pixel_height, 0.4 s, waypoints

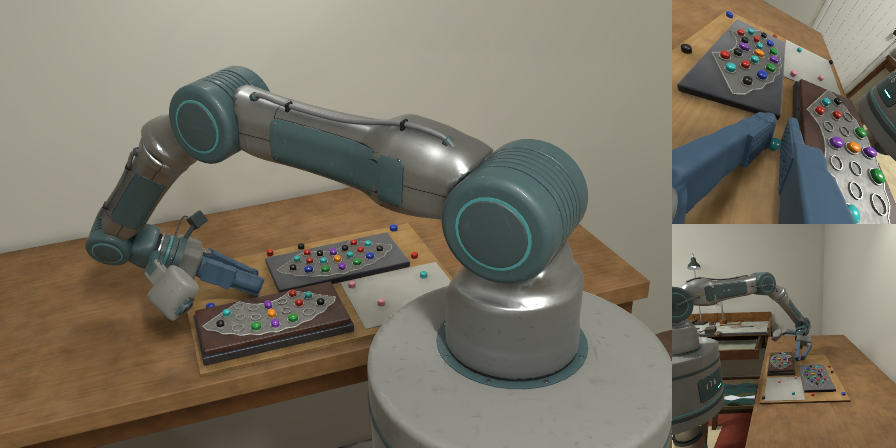R -194 713 1147, 87 49 7, 17 -17 -97, 11. Base. Camera 755, -4 47 88, 100 8 0

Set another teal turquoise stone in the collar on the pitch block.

R254281077503475501496 B500500500
